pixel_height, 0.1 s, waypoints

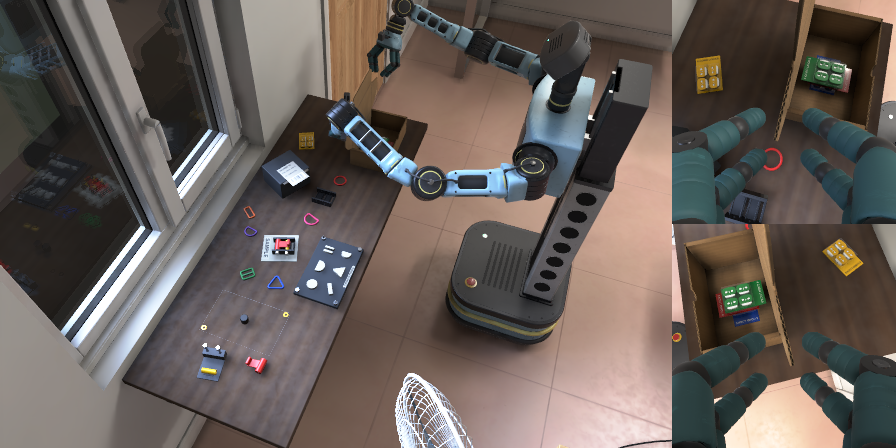R 124 1233 1616, -33 82 -47, -82 0 58, 26, tips 19 -21 131, 19 21 131, -19 21 131, -19 -22 131. L 7 1233 1314, 7 82 57, 99 0 -13, 27, tips 19 21 131, 19 -22 131, -19 -22 131, -19 22 131. Base. Camera 1439, -2 79 61, 100 2 0

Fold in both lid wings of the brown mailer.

R377076187500500500499t500500500i500500500m500500500r500500500 L347132187500499500499t500500499i500500501m500500500r500500500 B500500500
